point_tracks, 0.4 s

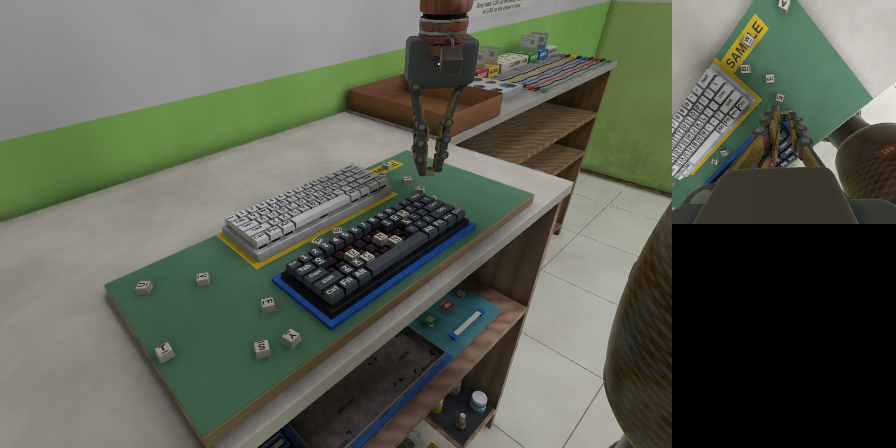R 149 -103 647, 3 83 55, 100 -2 -3, 14. Camera 364, -3 -84 -54
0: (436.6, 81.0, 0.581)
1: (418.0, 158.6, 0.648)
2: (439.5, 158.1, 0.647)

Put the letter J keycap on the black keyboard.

0: (412.4, 99.8, 0.511)
1: (396.3, 187.3, 0.571)
2: (416.2, 182.3, 0.582)
